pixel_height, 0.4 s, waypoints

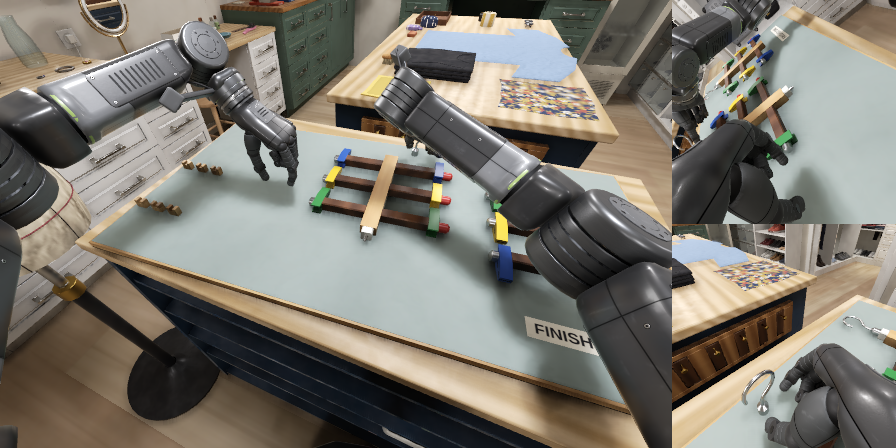R 187 326 566, -8 82 57, 99 0 13, 20, tips 15 23 124, 15 71 125, 6 43 74, -10 41 65, -22 40 59. L -119 317 434, 0 100 0, -94 0 33, 24, tips 16 -19 125, 16 -74 126, 6 -43 74, -10 -41 66, -21 -39 60. Base. Camera 389, -2 72 69, 100 2 0

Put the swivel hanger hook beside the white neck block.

R420143060502507500499t500500500i500500500m500500499r500500500l500500500 L277176073500500500499t500499500i500500500m500500499r500500500l500500500 B500500500
